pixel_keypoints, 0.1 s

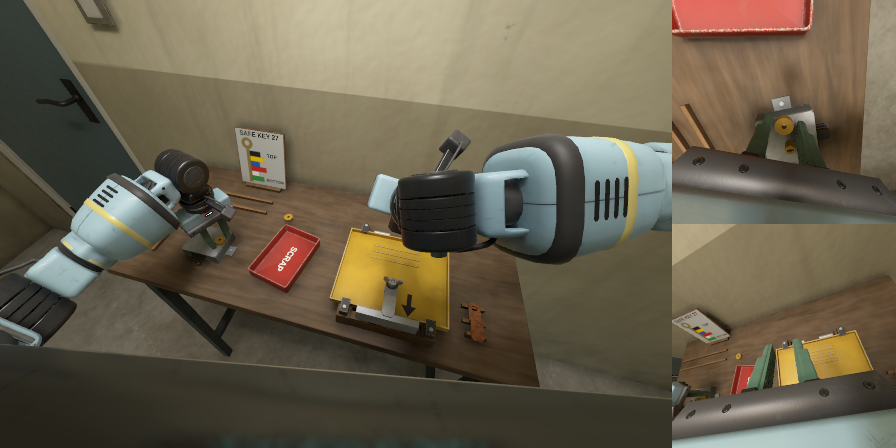R 109 -43 464, 5 -14 99, 95 30 -1, 26. L -291 37 664, 0 66 75, -66 57 -49, 32. Base. Camera 1421, 0 -66 -75

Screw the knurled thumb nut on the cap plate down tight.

L365469500378532494389508506
